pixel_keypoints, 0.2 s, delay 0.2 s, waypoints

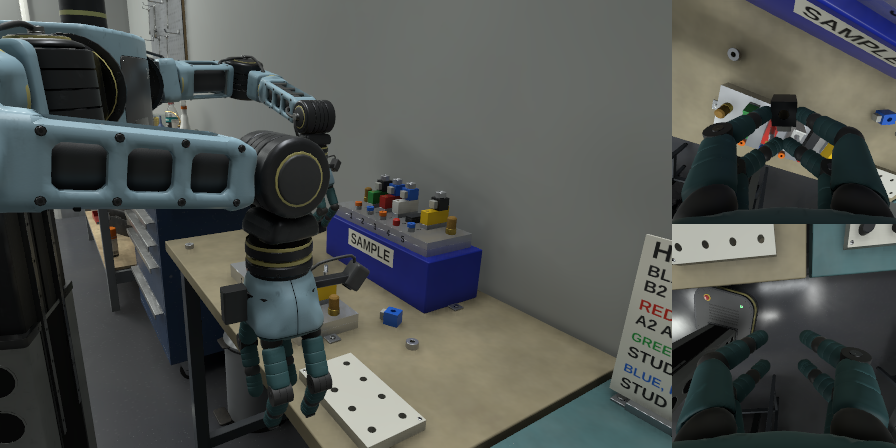R -54 167 454, -2 95 30, 47 28 -84, 32, tips 19 -24 131, 19 24 131, -19 24 131, -19 -24 131. L -50 -5 991, -3 95 31, 81 20 -55, 21, tips 18 18 130, 19 -19 131, -19 -7 127, -19 6 127. Base. Camera 1288, 2 -95 -30

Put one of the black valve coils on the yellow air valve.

R442584500437730496454772504t500501500i500500500m500500500r500500500 L479431373482526377475520377t500489496i500517494m500504498r500496498 B500500500
